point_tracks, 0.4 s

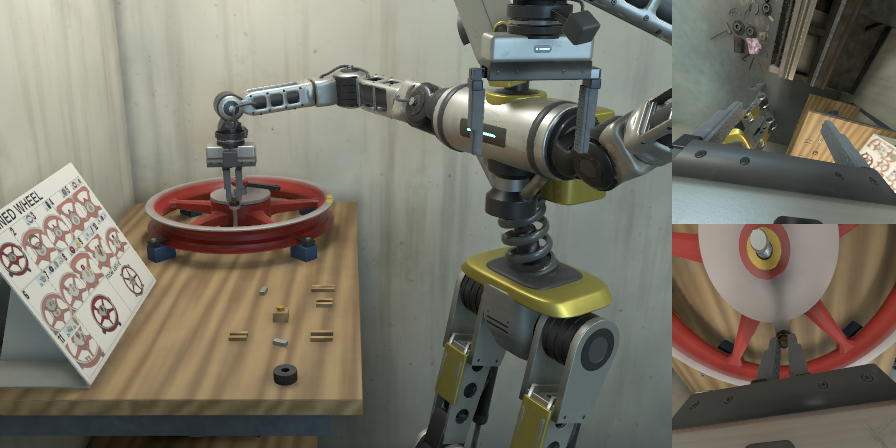R -239 -68 1713, 1 95 32, 100 -3 4, 12. L 220 -93 835, 1 95 33, -100 2 -2, 110. Base. Camera 616, -1 -95 -32
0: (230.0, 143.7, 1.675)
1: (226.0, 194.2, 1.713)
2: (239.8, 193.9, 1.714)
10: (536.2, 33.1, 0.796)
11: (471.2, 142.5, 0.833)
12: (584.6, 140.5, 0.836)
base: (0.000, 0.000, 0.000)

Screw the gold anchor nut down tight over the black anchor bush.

0: (229.9, 143.7, 1.675)
1: (230.4, 193.1, 1.721)
2: (235.2, 194.9, 1.707)
